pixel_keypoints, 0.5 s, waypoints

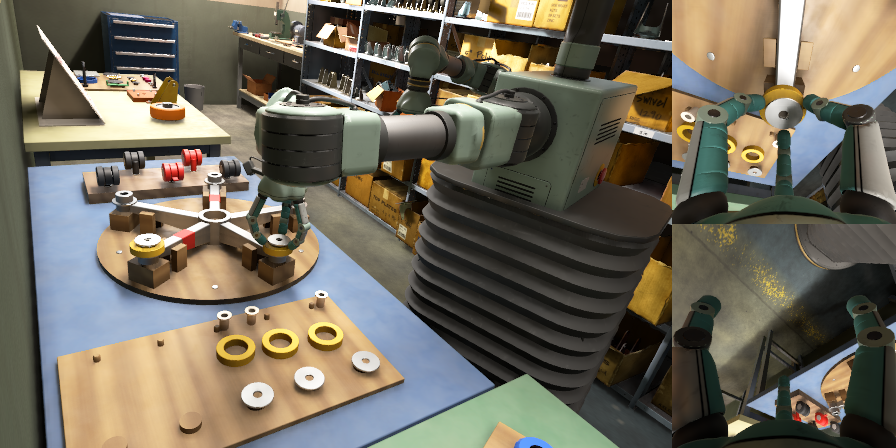R 199 -221 1295, -12 90 42, -66 24 -71, 142, tips 0 -82 147, 71 41 147, -71 41 147. L -111 24 909, -13 90 42, 10 -41 90, 50, tips 0 33 147, 28 -16 147, -29 -17 147. Base. Camera 523, 12 -90 -42

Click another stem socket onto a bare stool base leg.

R578316500585375500553386500 L448401480447479485440503478t500501500i501499500m500500500
